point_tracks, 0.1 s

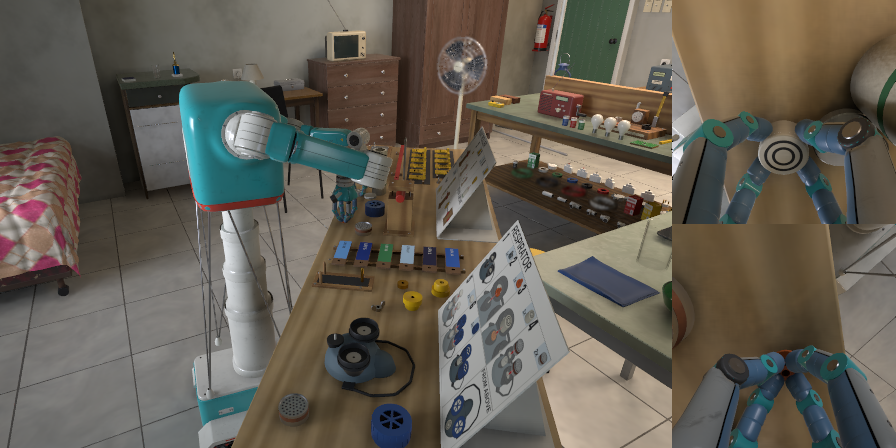R 31 -21 1602, 1 89 45, -33 -42 85, 7, tips 0 -9 123, 11 0 123, 0 11 123, -9 0 123. L 89 -128 1813, 2 90 43, 87 -23 43, 28, tips 0 20 122, 21 0 122, 0 -21 123, -21 0 122. Base. Camera 707, -2 -90 -44
0: (344.0, 184.8, 1.548)
1: (345.3, 218.6, 1.590)
2: (342.6, 215.4, 1.613)
3: (0.000, -0.009, 0.123)
4: (0.011, 0.000, 0.123)
5: (0.000, 0.011, 0.123)
6: (-0.009, 0.000, 0.123)
10: (357.5, 161.3, 1.761)
11: (362.7, 189.4, 1.823)
12: (352.5, 191.8, 1.803)
13: (0.000, 0.020, 0.122)
14: (0.021, 0.000, 0.122)
15: (0.000, -0.021, 0.123)
16: (-0.021, 0.000, 0.122)
base: (0.000, 0.000, 0.000)

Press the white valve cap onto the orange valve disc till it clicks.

0: (344.2, 176.5, 1.535)
1: (345.2, 210.4, 1.580)
2: (343.2, 208.1, 1.597)
3: (0.000, 0.003, 0.117)
4: (-0.007, 0.000, 0.113)
5: (0.000, -0.007, 0.113)
6: (0.007, 0.000, 0.113)
10: (357.6, 153.5, 1.748)
11: (361.3, 182.4, 1.808)
12: (354.1, 184.0, 1.793)
13: (0.000, 0.001, 0.112)
14: (-0.007, 0.000, 0.105)
15: (0.000, 0.009, 0.104)
16: (0.007, 0.000, 0.105)
